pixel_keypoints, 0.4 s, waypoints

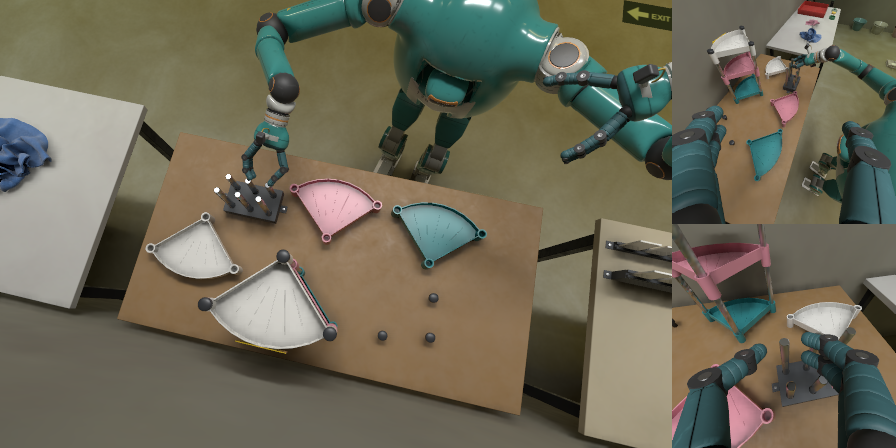R -197 -122 1012, -31 88 36, -93 -36 7, 38, tips 0 -28 145, 12 27 146, -12 27 146. L 404 -191 685, -81 21 55, -9 -97 23, 126, tips 0 75 145, 12 -74 147, -12 -74 147. Base. Camera 1208, -1 -22 -98

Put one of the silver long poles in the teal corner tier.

R434379518434449516412436516t500497501i500503501m500503501 L806300500 B500500500
